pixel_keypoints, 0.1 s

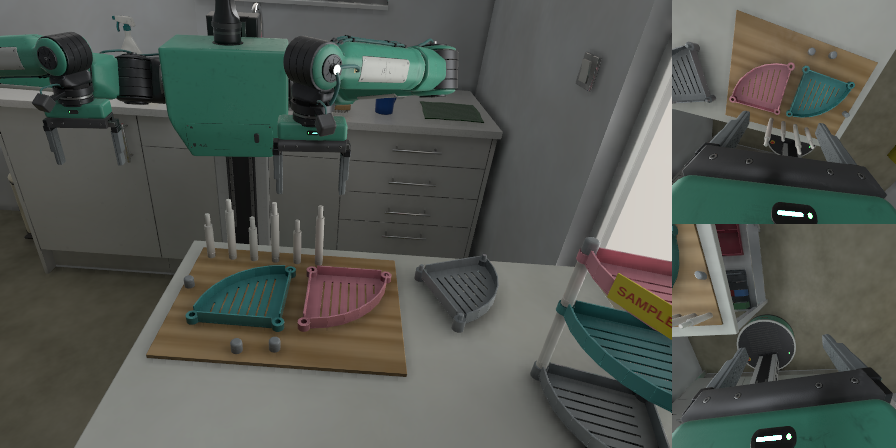R -515 -138 946, -5 85 52, -100 0 -10, 110. L -44 -67 793, -5 85 52, -100 -1 -9, 98. Base. Camera 631, 5 -86 -52

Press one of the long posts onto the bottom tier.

R242316500 L481338556458432556499433548 B500500500
